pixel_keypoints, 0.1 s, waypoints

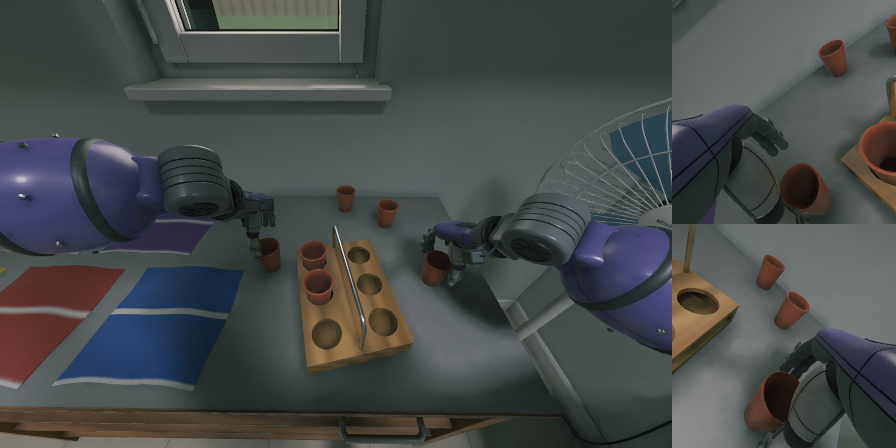R 222 84 484, 0 74 67, -21 -66 72, 76, tips 15 1 125, 24 92 125, 6 92 125, -10 40 66. L -156 25 482, 0 74 67, -1 67 -74, 76, tips 15 -1 125, 23 -92 125, 6 -92 125, -10 -40 66. Base. Head 0 42. Camera 1249, 0 -74 -67

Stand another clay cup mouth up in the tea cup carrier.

R621494502613581507591534495t500504500i500494500m500495500r500500500 L413445500421539505432495495t500500500i500500500m500500500r500500500 B500501500 E499500
